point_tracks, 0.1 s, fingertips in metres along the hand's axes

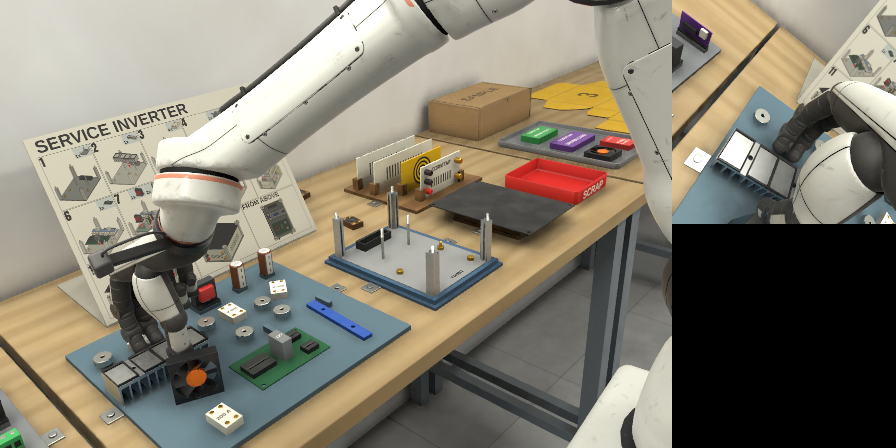R -225 161 833, 8 91 42, -69 -25 68, 57, tips 21 27 177, 33 106 178, 9 106 178, -14 57 94, -31 55 85. Base. Camera 512, -7 -90 -42
0: (141.6, 265.9, 0.783)
1: (176.4, 359.6, 0.807)
2: (145.7, 336.7, 0.859)
3 thumb: (0.021, 0.027, 0.177)
4 index: (0.033, 0.106, 0.178)
5 middle: (0.009, 0.106, 0.178)
6 ring: (-0.014, 0.057, 0.094)
7 little: (-0.031, 0.055, 0.085)
base: (0.000, 0.000, 0.000)

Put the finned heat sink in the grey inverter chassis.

0: (141.5, 266.1, 0.783)
1: (175.6, 359.3, 0.808)
2: (146.1, 337.3, 0.858)
3 thumb: (0.021, 0.030, 0.177)
4 index: (0.033, 0.103, 0.178)
5 middle: (0.009, 0.103, 0.178)
6 ring: (-0.014, 0.058, 0.094)
7 little: (-0.029, 0.055, 0.085)
